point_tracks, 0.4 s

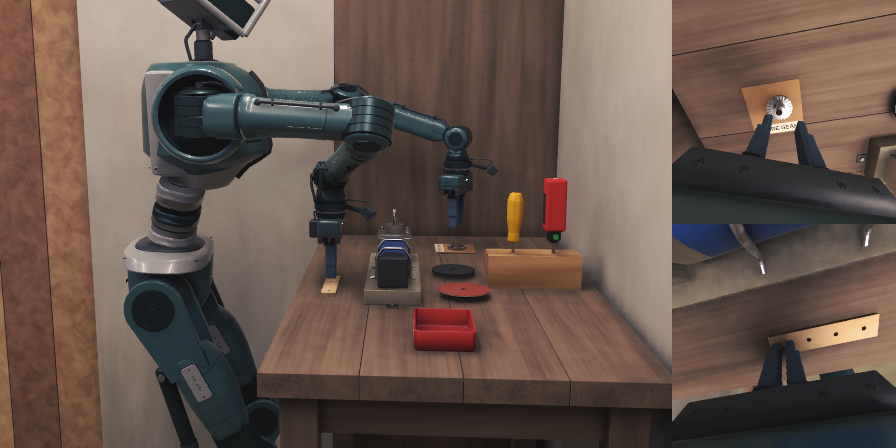R -10 103 1775, 1 98 19, -8 19 -98, 8. L 300 -6 2057, 0 98 18, -45 16 -88, 32. Base. Camera 448, 0 -98 -18
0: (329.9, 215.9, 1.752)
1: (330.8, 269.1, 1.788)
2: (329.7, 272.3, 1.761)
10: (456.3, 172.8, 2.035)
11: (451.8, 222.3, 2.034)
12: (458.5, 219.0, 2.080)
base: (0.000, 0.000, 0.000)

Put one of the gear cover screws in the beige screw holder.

0: (329.8, 215.9, 1.752)
1: (331.1, 268.3, 1.796)
2: (329.4, 273.1, 1.754)
